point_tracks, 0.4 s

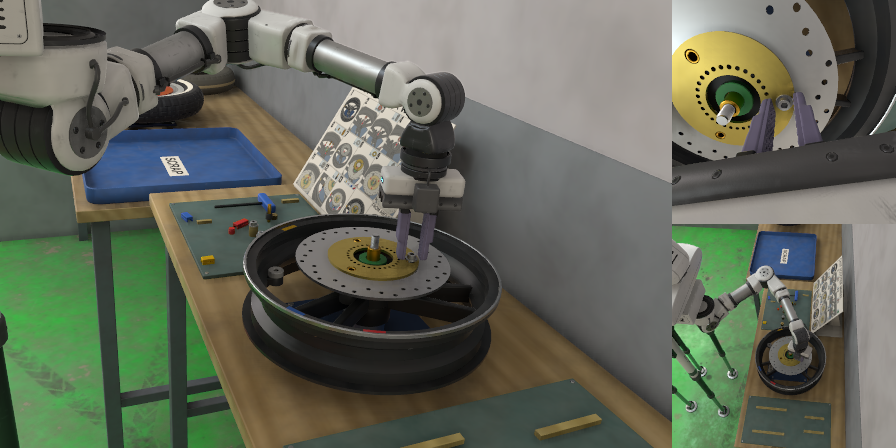R 112 38 940, -8 91 40, 99 4 10, 21. Base. Camera 541, 8 -91 -40
0: (422.3, 171.5, 0.892)
1: (397.4, 248.4, 0.937)
2: (425.2, 249.5, 0.942)
base: (0.000, 0.000, 0.000)

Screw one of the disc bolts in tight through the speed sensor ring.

0: (422.3, 171.3, 0.892)
1: (404.6, 248.7, 0.938)
2: (418.2, 248.9, 0.941)
